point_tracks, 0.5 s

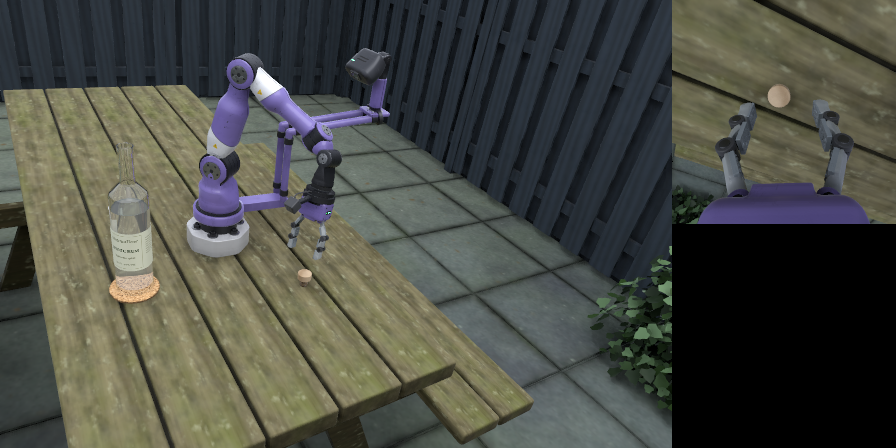R -69 54 1143, -26 92 30, -83 -37 41, 56. Camera 733, 14 -85 -51
0: (317.6, 197.0, 1.107)
1: (318.0, 254.6, 1.127)
2: (290.1, 241.0, 1.158)

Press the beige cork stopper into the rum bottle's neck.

0: (317.9, 202.7, 1.112)
1: (317.1, 258.9, 1.135)
2: (292.2, 246.7, 1.163)
